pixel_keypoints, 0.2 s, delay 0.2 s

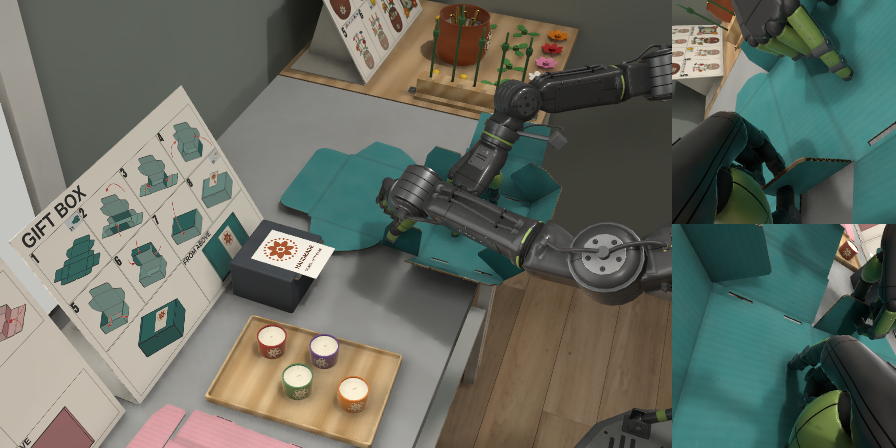R 253 -13 1455, -1 75 66, -70 47 -54, 70, tips 15 -12 123, 15 102 125, 6 43 74, -10 40 66, -22 39 60. L 97 13 1379, -34 62 71, -30 64 -71, 0, tips 18 -35 106, 19 -50 107, 6 -46 63, -10 -43 56, -22 -42 51. Base. Camera 948, 1 -76 -65

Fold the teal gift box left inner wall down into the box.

R643423507650481506625512514t500500500i499489502m500500500r500500500l500500500 L608443485574516486577505486t502484490i503513491m500500500r500501500l501500500
